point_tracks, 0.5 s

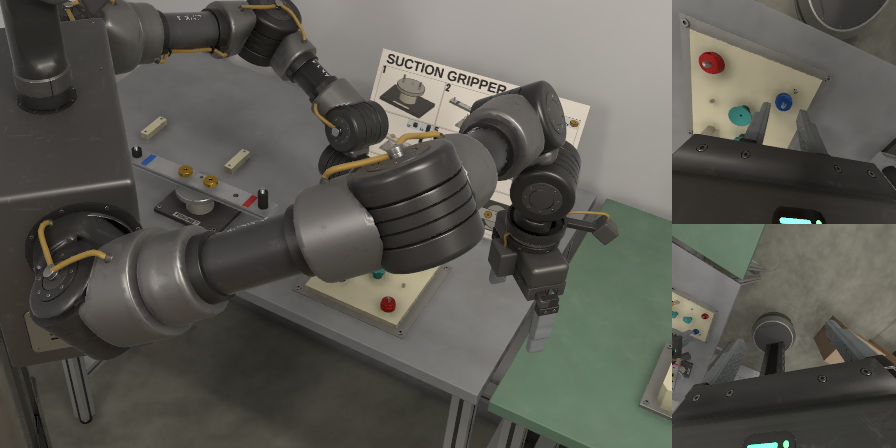R 226 105 1232, -3 74 67, 26 65 -71, 110. L 9 59 1797, -4 75 66, -92 -29 27, 38. Base. Camera 1311, 3 -74 -67
0: (531.6, 236.1, 1.152)
1: (495.9, 270.9, 1.278)
2: (536.7, 345.0, 1.186)
10: (343.2, 205.5, 1.718)
11: (325.7, 250.7, 1.805)
12: (354.7, 260.1, 1.790)
base: (0.000, 0.000, 0.000)

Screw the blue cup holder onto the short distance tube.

0: (531.5, 236.1, 1.152)
1: (495.8, 270.9, 1.278)
2: (536.6, 345.0, 1.186)
10: (342.3, 216.3, 1.734)
11: (325.2, 260.6, 1.821)
12: (353.8, 270.1, 1.806)
